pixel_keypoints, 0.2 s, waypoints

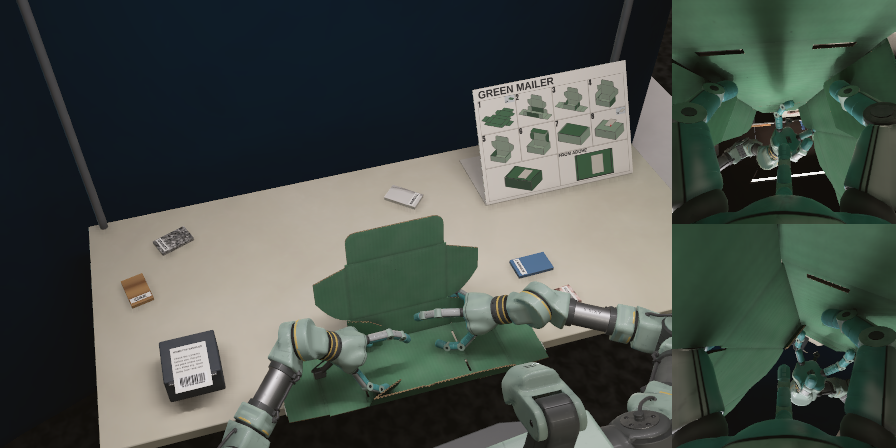R 213 210 1694, -81 20 55, -26 72 -64, 95, tips 0 -56 147, 47 27 146, -49 28 146. L 104 280 1641, 74 23 63, -56 -31 77, 111, tips 0 63 147, 55 -32 147, -55 -31 147. Base. Camera 1409, -4 -71 -70

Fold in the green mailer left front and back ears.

R645640507602613511590690502t500502501i544512487m500500500 L505684501529675502567717499t500501500i501501499m500500500 B499500500
